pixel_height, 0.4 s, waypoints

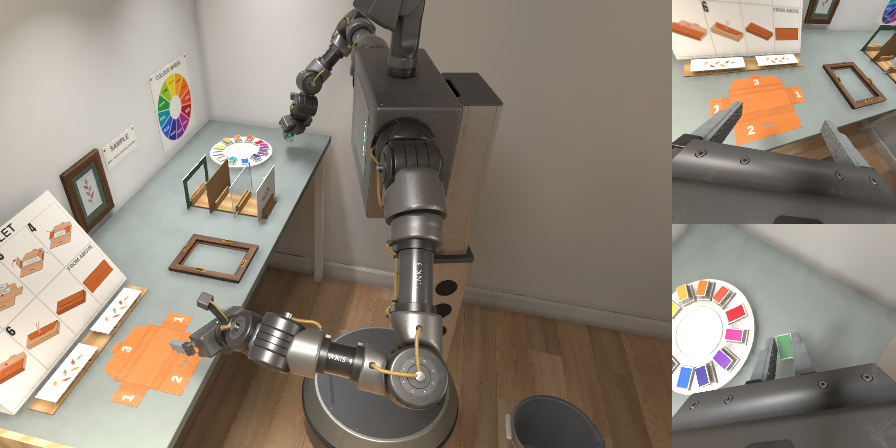R -156 892 1735, -34 80 50, 82 -1 57, 21. L -264 820 705, -65 54 53, 64 2 77, 110. Base. Camera 961, 2 61 80, 100 -3 0

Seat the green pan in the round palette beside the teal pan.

R272130095499448501494 L198327141
